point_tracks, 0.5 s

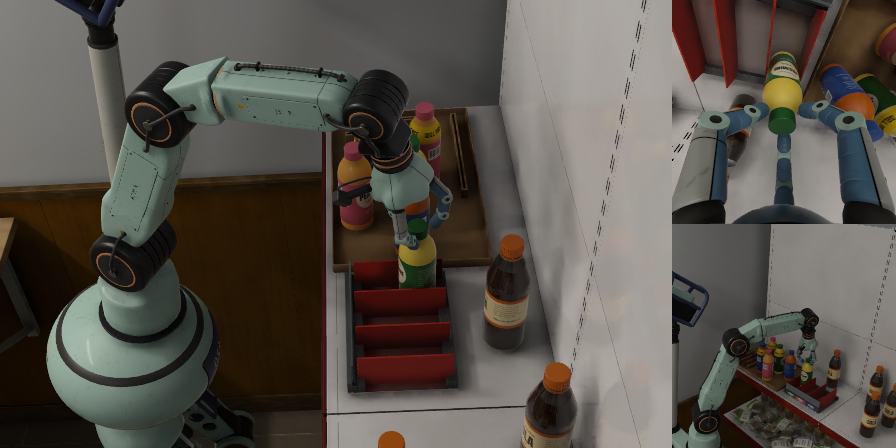R 123 5 1443, 28 64 72, 26 -77 58, 39, tips 0 -28 146, 24 14 147, -24 14 146. Base. Camera 1199, -6 -71 -70
0: (397.7, 172.5, 1.357)
1: (411.8, 241.5, 1.426)
2: (420.2, 211.3, 1.461)
3: (0.000, -0.028, 0.146)
4: (0.024, 0.014, 0.147)
5: (-0.024, 0.014, 0.146)
base: (0.000, 0.000, 0.000)

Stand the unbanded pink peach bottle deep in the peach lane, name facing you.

0: (395.1, 153.0, 1.340)
1: (409.9, 224.6, 1.408)
2: (416.9, 190.7, 1.447)
3: (0.000, -0.031, 0.147)
4: (0.027, 0.016, 0.147)
5: (-0.027, 0.016, 0.147)
